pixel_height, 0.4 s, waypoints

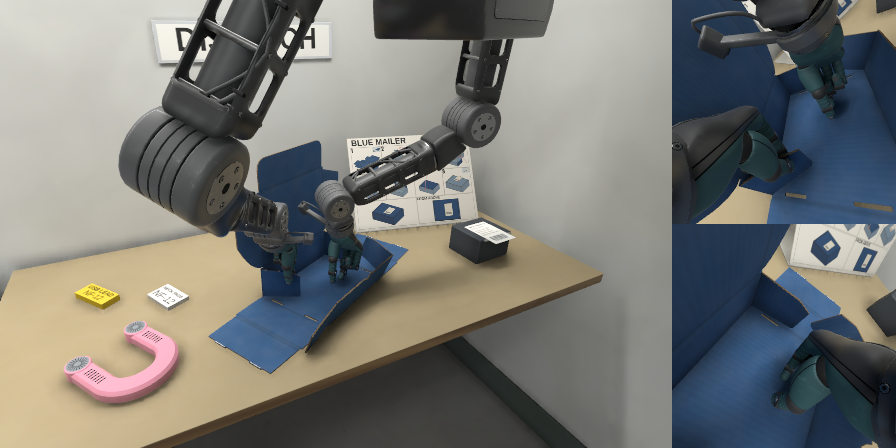R 3 554 856, -20 94 -27, 55 33 76, 10, tips 15 29 125, 15 65 125, 6 44 75, -10 40 66. L -110 520 799, -1 100 0, -10 0 -99, 0, tips 17 -41 124, 17 -53 125, 6 -45 63, -10 -43 56. Base. Camera 577, 0 43 90, 100 0 0

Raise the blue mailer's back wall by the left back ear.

R337278015499500500509t500500500i499519501m500500500r500500501 L288281046499500500501t501479491i503520491m500500500r500500500 B500500500
